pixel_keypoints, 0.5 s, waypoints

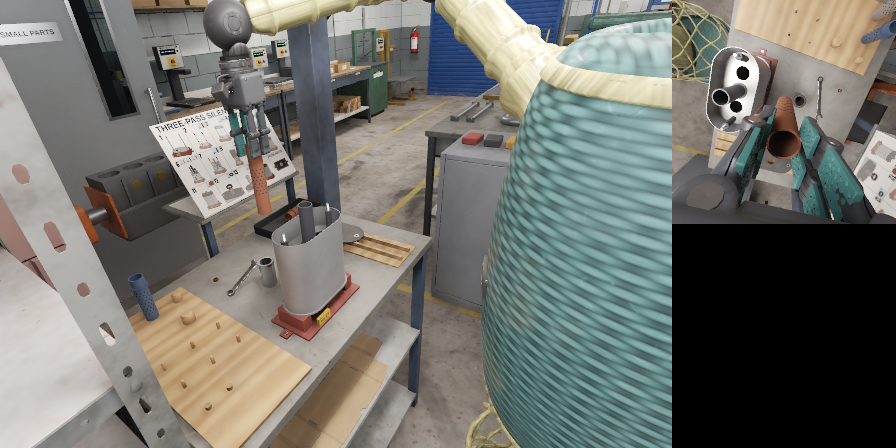R -180 -167 771, 8 87 48, -81 -22 54, 29. Base. Camera 627, -7 -87 -49

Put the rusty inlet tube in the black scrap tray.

R400341715422403729412400718 B500500500
